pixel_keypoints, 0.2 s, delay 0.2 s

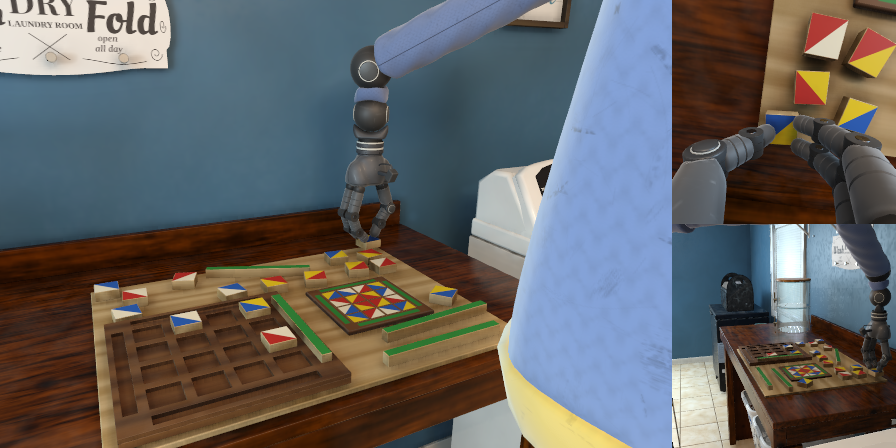R 72 15 1151, -1 96 29, -84 15 -52, 19, tips 0 -22 177, 15 20 178, -15 20 178. Base. Camera 1310, 1 -96 -29

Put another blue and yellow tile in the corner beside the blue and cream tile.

R521415465524493463515495469t500508497i500494498m500494498 B500500500
